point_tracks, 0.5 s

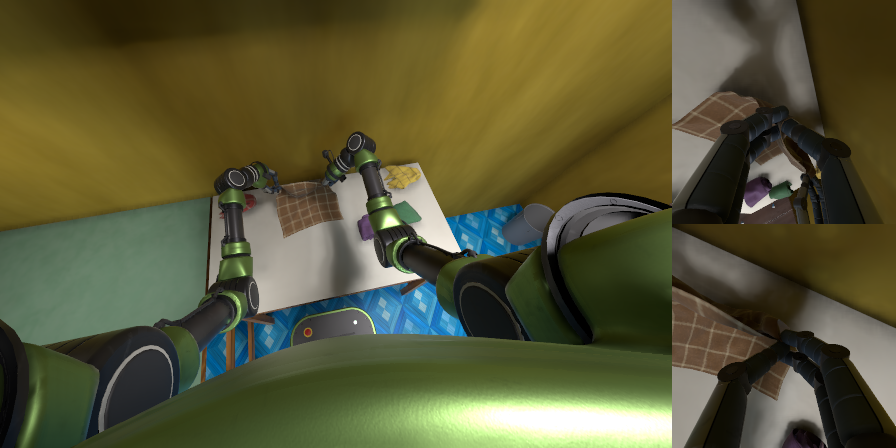R -27 -173 917, -25 17 95, 75 -59 30, 0, tips 0 -2 144, 12 5 147, -12 -1 146. L -240 -153 905, 29 18 94, 25 -96 10, 0, tips 0 2 144, 12 -4 147, -12 -4 147. Base. Head -11 63. Camera 853, 0 -45 -89
0: (335.8, 169.1, 0.803)
1: (326.5, 182.0, 0.914)
2: (330.2, 179.4, 0.920)
3: (0.000, -0.002, 0.144)
4: (0.012, 0.005, 0.147)
5: (-0.012, -0.001, 0.146)
10: (257.1, 173.6, 0.792)
11: (276.2, 182.7, 0.906)
12: (274.8, 187.4, 0.904)
13: (0.000, 0.002, 0.144)
14: (0.012, -0.004, 0.147)
15: (-0.012, -0.004, 0.147)
base: (0.000, 0.000, 0.000)
head: (-0.192, 1.098)

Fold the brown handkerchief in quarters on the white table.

0: (335.3, 169.6, 0.806)
1: (326.2, 182.4, 0.917)
2: (329.9, 179.8, 0.923)
3: (0.000, 0.020, 0.130)
4: (0.012, -0.016, 0.136)
5: (-0.012, -0.019, 0.136)
10: (256.6, 170.4, 0.799)
11: (275.7, 179.8, 0.913)
12: (274.3, 184.4, 0.911)
13: (0.000, -0.021, 0.130)
14: (0.012, 0.017, 0.136)
15: (-0.012, 0.017, 0.135)
head: (-0.193, 1.098)
